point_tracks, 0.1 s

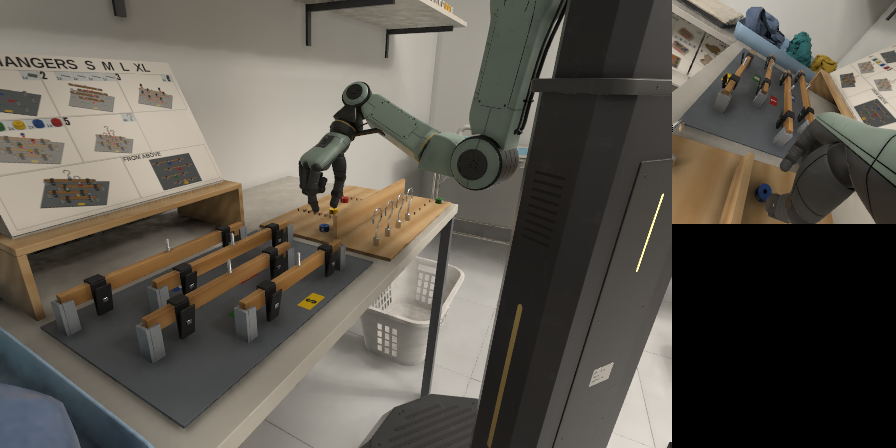R -27 -50 881, -1 94 33, -76 21 -62, 21, tips 19 28 149, 20 84 150, 8 52 89, -13 48 80. Base. Camera 346, 2 -93 -36
0: (323.9, 151.4, 0.841)
1: (330.2, 200.7, 0.894)
2: (317.0, 203.6, 0.869)
3: (0.019, 0.028, 0.149)
4: (0.020, 0.084, 0.150)
5: (0.008, 0.052, 0.089)
6: (-0.013, 0.048, 0.080)
base: (0.000, 0.000, 0.000)

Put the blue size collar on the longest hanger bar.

0: (323.7, 162.2, 0.848)
1: (330.0, 210.3, 0.901)
2: (316.7, 213.7, 0.876)
3: (0.019, 0.028, 0.148)
4: (0.019, 0.084, 0.149)
